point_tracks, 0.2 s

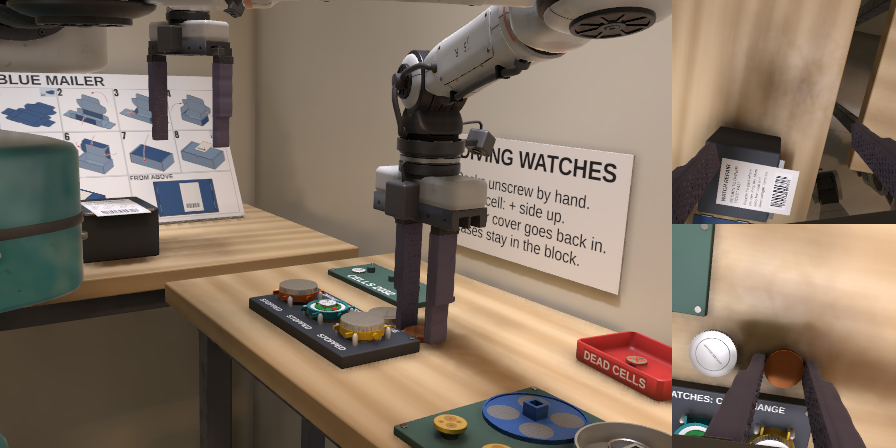R 92 109 783, -3 98 21, 55 19 -82, 37. L -221 -133 1088, -3 98 20, 78 15 -61, 128. Base. Camera 277, 3 -98 -20
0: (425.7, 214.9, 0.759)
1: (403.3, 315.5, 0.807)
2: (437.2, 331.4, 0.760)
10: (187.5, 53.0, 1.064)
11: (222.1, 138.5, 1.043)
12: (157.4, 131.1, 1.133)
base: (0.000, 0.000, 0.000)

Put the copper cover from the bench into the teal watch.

0: (423.8, 194.1, 0.754)
1: (402.7, 297.0, 0.801)
2: (433.9, 310.6, 0.758)
